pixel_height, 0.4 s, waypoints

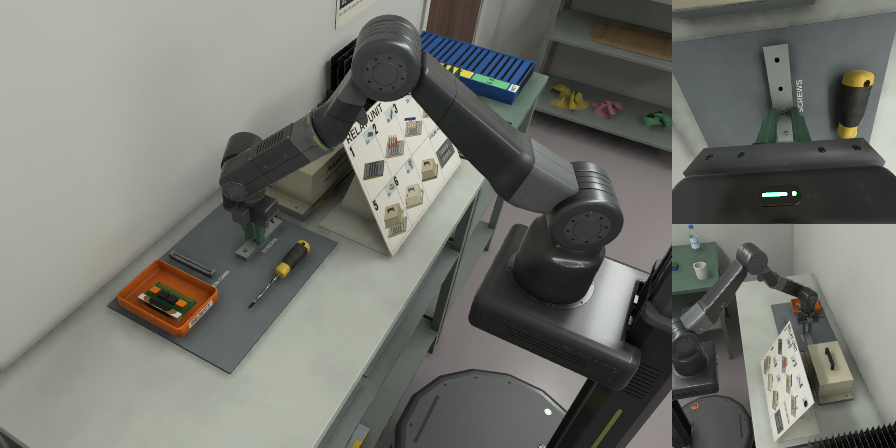R -130 899 929, 4 100 6, 86 -1 -51, 19. Base. Camera 934, 4 68 74, 100 -5 0

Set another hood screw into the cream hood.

R254236032500500500481 B500500500
